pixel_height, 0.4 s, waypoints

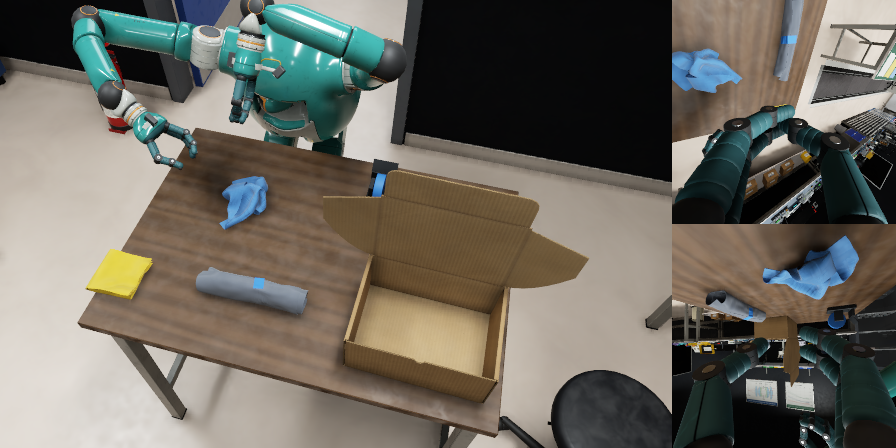R -383 1019 969, 75 48 -46, 53 0 85, 35, tips 0 -26 146, 12 25 147, -12 25 147. L -213 826 911, -23 80 -56, -6 -58 -81, 0, tips 0 0 142, 12 3 143, -12 -2 146. Base. Camera 1184, 1 80 60, 100 -1 0

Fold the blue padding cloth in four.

R190157164496504492500t500500500i500500500m500499500 L237119368485505490500t500507501i500491504m500498500
